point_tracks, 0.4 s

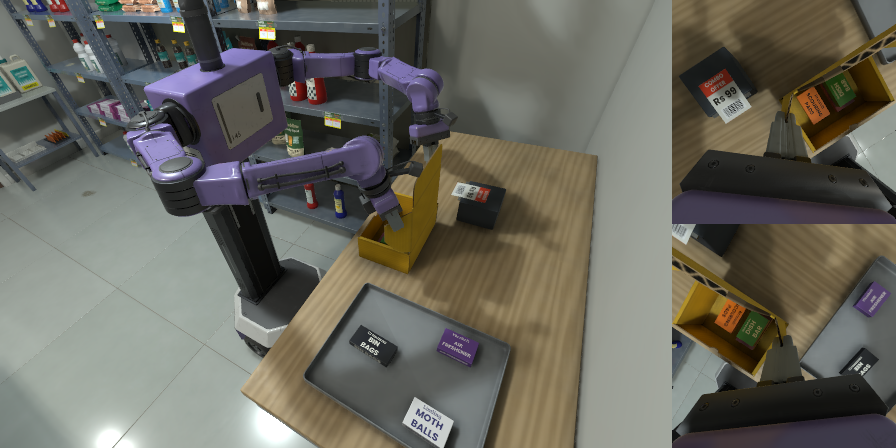R 142 -1 787, 44 62 65, 21 63 -74, 2. L 273 -162 940, 21 90 38, -95 27 -13, 2. Base. Camera 739, -10 -73 -68
0: (377.0, 187.7, 0.708)
1: (393.7, 219.5, 0.795)
2: (396.9, 225.4, 0.778)
10: (427.3, 122.4, 0.895)
11: (428.2, 166.6, 0.938)
12: (435.4, 164.6, 0.941)
base: (0.000, 0.000, 0.000)

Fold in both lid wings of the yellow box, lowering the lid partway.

0: (372.8, 180.5, 0.733)
1: (393.0, 215.5, 0.808)
2: (393.0, 222.1, 0.790)
10: (416.4, 125.9, 0.892)
11: (423.6, 169.0, 0.935)
12: (429.5, 165.5, 0.943)
